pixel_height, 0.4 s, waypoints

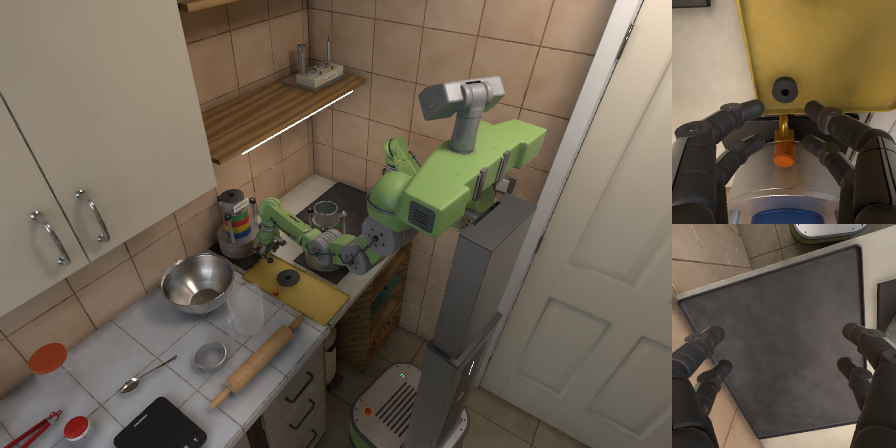R 234 1031 1418, 1 100 0, -76 0 -65, 105, tips 19 -61 146, 18 61 146, -18 61 147, -18 -61 147. L -286 1161 1241, -18 97 16, -63 1 -78, 35, tips 19 26 146, 18 -26 146, -18 -26 147, -18 26 147. Base. Camera 1221, 0 63 77, 100 0 0

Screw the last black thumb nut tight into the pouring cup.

R389199190500500500501t500500500i500500501m500500500r500499500 L266255031500500501495t500497500i500503500m500504500r500496500 B500500500
